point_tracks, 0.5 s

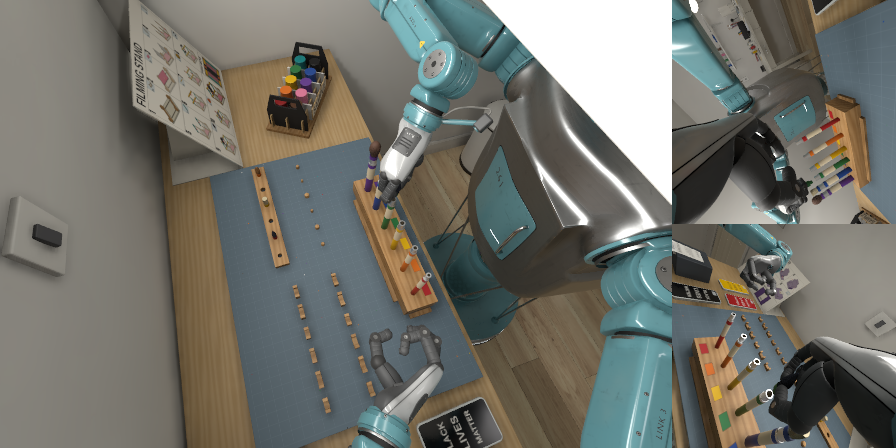R 112 -61 609, 0 49 87, -67 65 -37, 2, tips 18 34 105, 20 58 108, 6 44 63. L 96 159 496, -17 -70 70, -98 15 -8, 12, tips 17 -28 107, 18 -66 107, 6 -43 74. Base. Camera 717, 0 -45 -89
0: (405.3, 148.1, 0.505)
1: (396.5, 188.2, 0.613)
2: (389.7, 195.1, 0.605)
3: (0.018, 0.034, 0.105)
4: (0.020, 0.058, 0.108)
5: (0.006, 0.044, 0.063)
10: (424.2, 408.5, 0.412)
11: (386.6, 325.7, 0.494)
12: (406.1, 322.1, 0.497)
13: (0.017, -0.028, 0.107)
14: (0.018, -0.066, 0.107)
15: (0.006, -0.043, 0.074)
base: (0.000, 0.000, 0.000)

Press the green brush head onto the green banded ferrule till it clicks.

0: (402.7, 151.1, 0.520)
1: (395.7, 192.6, 0.625)
2: (389.6, 198.6, 0.618)
3: (0.019, 0.043, 0.101)
4: (0.021, 0.048, 0.102)
10: (424.2, 408.4, 0.412)
11: (386.7, 325.7, 0.494)
12: (406.0, 322.1, 0.497)
13: (0.017, -0.028, 0.106)
15: (0.006, -0.043, 0.075)
